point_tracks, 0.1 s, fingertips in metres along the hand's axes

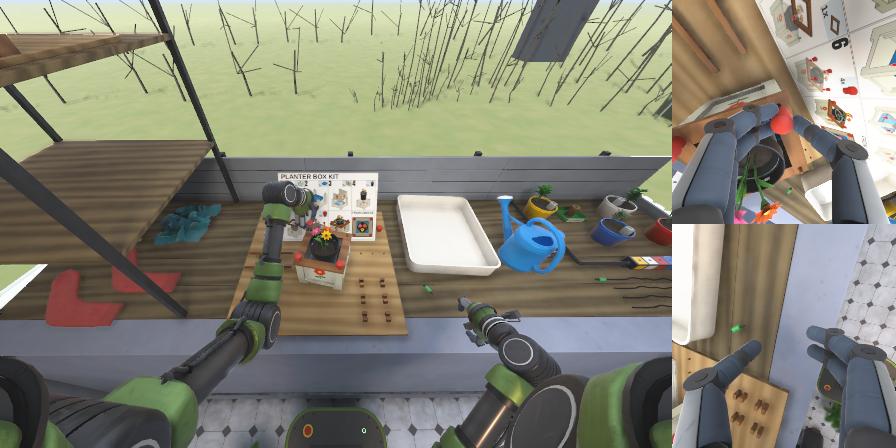R 389 285 663, 18 37 91, 29 86 -41, 49, tips 0 -34 145, 12 33 146, -12 33 146. L -99 -7 852, 10 58 81, 55 -71 44, 14, tips 0 16 144, 12 -14 146, -12 -16 146. Base. Head 0 46. Camera 798, 0 -70 -72
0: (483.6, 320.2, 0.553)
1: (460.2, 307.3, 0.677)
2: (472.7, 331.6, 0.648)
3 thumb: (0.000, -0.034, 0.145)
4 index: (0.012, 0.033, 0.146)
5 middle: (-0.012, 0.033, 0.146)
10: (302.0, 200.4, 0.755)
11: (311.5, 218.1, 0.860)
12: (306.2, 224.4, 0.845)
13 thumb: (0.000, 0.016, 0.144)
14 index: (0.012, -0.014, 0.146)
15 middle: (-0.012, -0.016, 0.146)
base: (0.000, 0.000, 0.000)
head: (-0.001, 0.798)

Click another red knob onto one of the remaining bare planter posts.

0: (483.6, 320.1, 0.553)
1: (460.3, 307.2, 0.677)
2: (472.8, 331.6, 0.649)
4 index: (0.012, 0.033, 0.147)
5 middle: (-0.012, 0.033, 0.147)
10: (303.8, 198.3, 0.764)
11: (310.8, 219.4, 0.861)
12: (307.5, 222.9, 0.850)
13 thumb: (0.000, -0.004, 0.134)
14 index: (0.012, 0.004, 0.138)
15 middle: (-0.012, 0.004, 0.138)
